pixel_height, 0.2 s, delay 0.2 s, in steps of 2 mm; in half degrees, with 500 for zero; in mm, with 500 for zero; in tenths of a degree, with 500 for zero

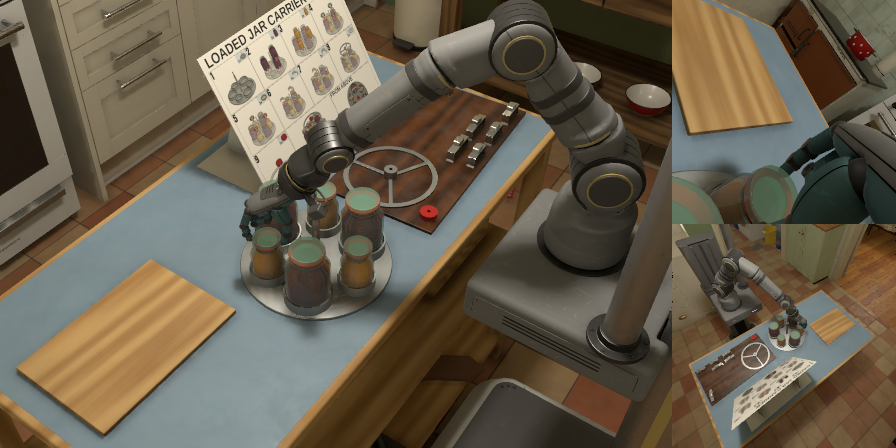R -113 920 938, 0 100 0, -99 0 11, 31, tips 12 10 104, 13 69 106, 5 38 52. Base. Camera 1816, 0 69 73, 100 0 0

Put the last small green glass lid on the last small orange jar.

R270206477500501500510t500493500i500507500m500499505
